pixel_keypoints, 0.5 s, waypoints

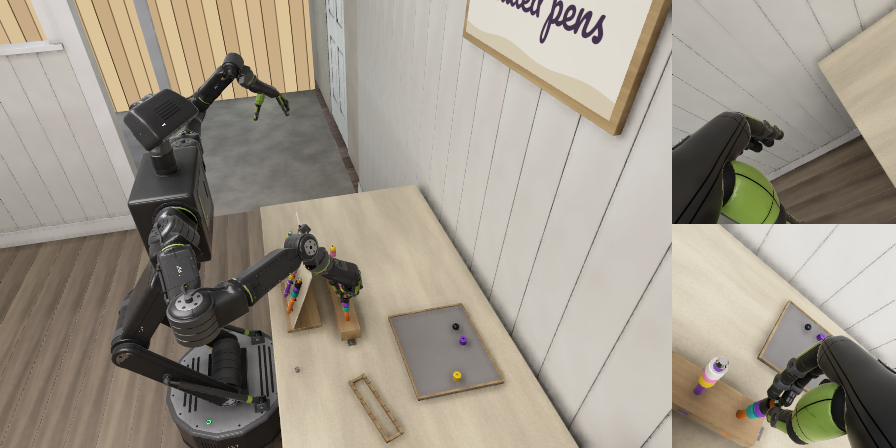R 25 185 1192, 4 79 62, 98 -14 13, 5, tips 15 35 125, 24 55 126, 6 56 126, -10 40 66, -21 39 59. L -242 -408 1653, 5 79 62, -96 21 -20, 96, tips 15 12 123, 21 -106 124, 4 -106 125, -13 -107 122, -28 -104 102. Base. Camera 1035, -5 -79 -62

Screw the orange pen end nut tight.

R507551502507597507511603496t501509497i498493498m499494497r500500495l501500496 L430289500t500500500 B500500500
